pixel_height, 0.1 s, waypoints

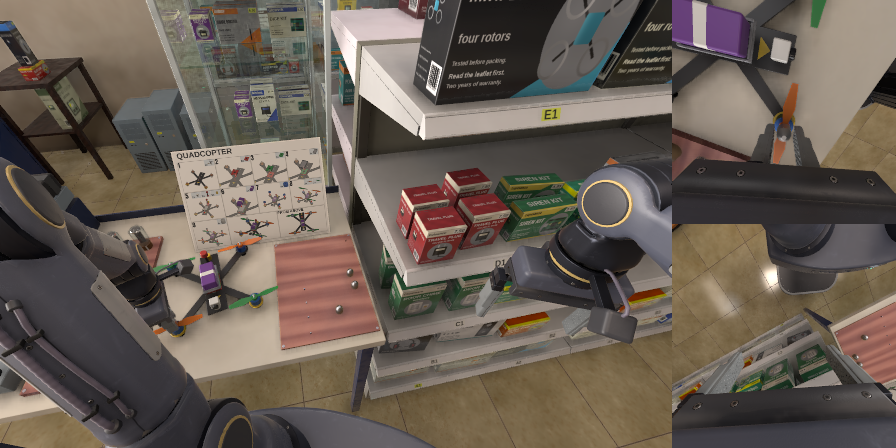R 276 396 200, 0 100 0, -97 0 23, 110. L -382 639 309, 0 100 0, 52 0 -85, 25. Base. Camera 700, 0 72 70, 100 0 0

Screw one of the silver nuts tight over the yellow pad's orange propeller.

R525315305 L170320061500420500500 B501500500
